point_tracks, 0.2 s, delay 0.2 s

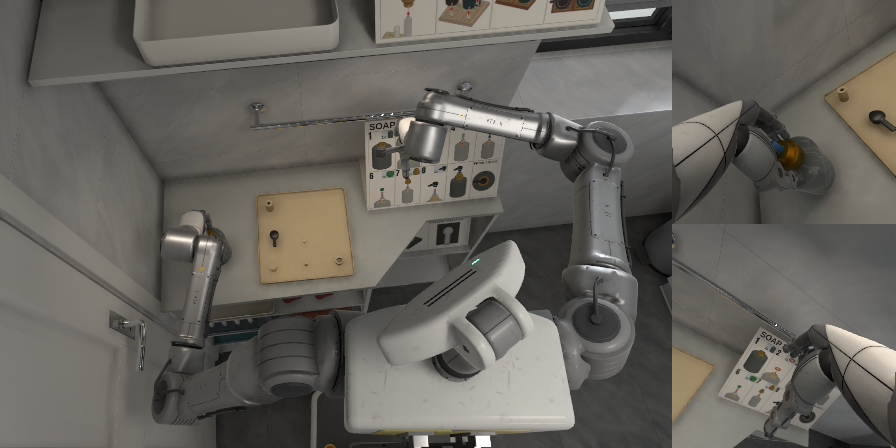R 164 -178 1208, 0 42 91, 0 -91 42, 104, tips 9 -10 133, 25 112 135, 7 113 135, -11 113 131. L -364 35 1360, 2 42 91, 16 89 -42, 51, tips 13 -18 134, 25 -84 136, 7 -84 135, -11 -43 71. Camera 1388, 0 -41 -91
0: (407.1, 122.7, 1.099)
1: (402.2, 173.3, 1.183)
2: (399.4, 131.2, 1.234)
3: (0.009, -0.010, 0.133)
4: (0.025, 0.112, 0.135)
5: (0.007, 0.113, 0.135)
6: (-0.011, 0.113, 0.131)
10: (193.5, 217.2, 1.251)
11: (206.1, 247.1, 1.346)
12: (204.9, 224.3, 1.375)
13: (0.013, -0.018, 0.134)
14: (0.025, -0.084, 0.136)
15: (0.007, -0.084, 0.135)
16: (-0.011, -0.043, 0.071)

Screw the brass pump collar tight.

0: (407.2, 122.7, 1.100)
1: (402.2, 173.2, 1.183)
2: (399.4, 131.2, 1.234)
10: (194.3, 217.3, 1.251)
11: (215.7, 241.8, 1.352)
12: (196.1, 229.4, 1.369)
14: (0.026, -0.084, 0.136)
15: (0.006, -0.085, 0.135)
